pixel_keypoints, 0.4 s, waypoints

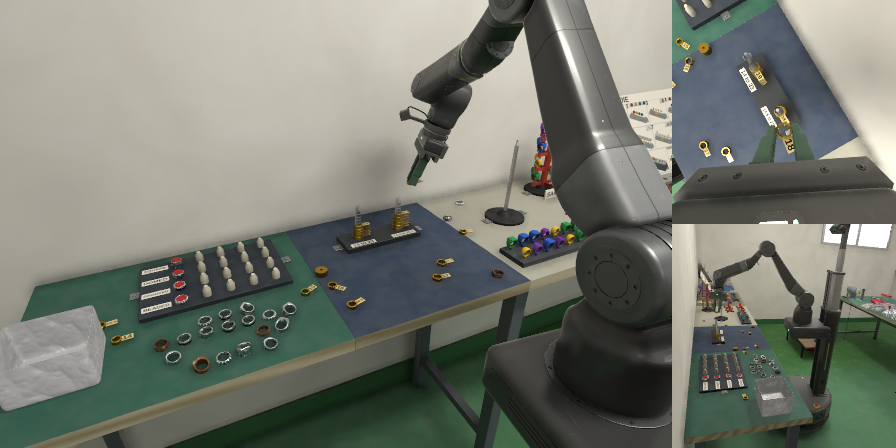R 203 -120 1070, -33 83 45, 4 -47 88, 22. Base. Camera 1358, -3 -88 -47

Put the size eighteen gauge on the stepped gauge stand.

R594368499574433508573429490 B490599499
